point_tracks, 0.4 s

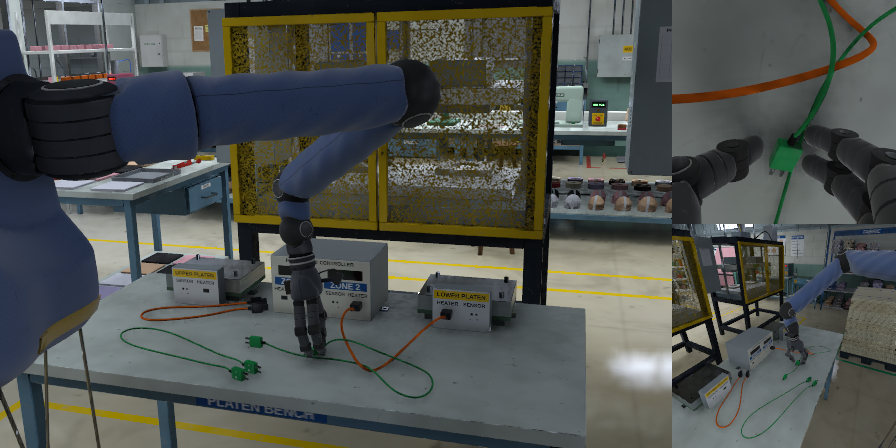R -42 271 1672, 18 98 10, -20 13 -97, 36, tips 0 -30 177, 15 28 178, -15 28 178. Base. Camera 700, -3 -97 -24
0: (306.9, 291.1, 1.661)
1: (319.3, 339.0, 1.699)
2: (313.8, 346.1, 1.645)
3: (0.000, -0.030, 0.177)
4: (0.015, 0.028, 0.178)
5: (-0.015, 0.028, 0.178)
base: (0.000, 0.000, 0.000)

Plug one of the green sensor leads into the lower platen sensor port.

0: (306.9, 291.1, 1.661)
1: (317.8, 340.9, 1.684)
2: (315.3, 344.0, 1.660)
3: (0.000, 0.000, 0.170)
4: (0.015, 0.029, 0.178)
5: (-0.015, 0.004, 0.170)
